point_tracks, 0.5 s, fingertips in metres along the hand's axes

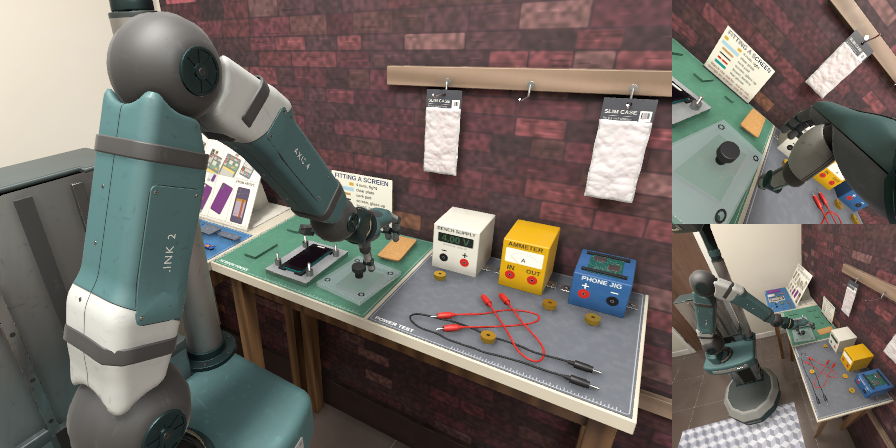R 93 53 907, 25 69 68, 51 -69 52, 72, tips 15 3 125, 21 90 126, 4 90 126. Base. Camera 533, -4 -91 -42
0: (368.8, 207.1, 0.826)
1: (369.6, 265.3, 0.883)
2: (390.1, 233.3, 0.931)
3 thumb: (0.015, 0.003, 0.125)
4 index: (0.021, 0.090, 0.126)
5 middle: (0.004, 0.090, 0.126)
base: (0.000, 0.000, 0.000)

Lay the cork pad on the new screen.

0: (383.9, 184.7, 0.920)
1: (378.1, 245.2, 0.955)
2: (399.8, 214.6, 1.029)
3 thumb: (0.013, -0.025, 0.116)
4 index: (0.021, 0.118, 0.117)
5 middle: (0.004, 0.118, 0.118)
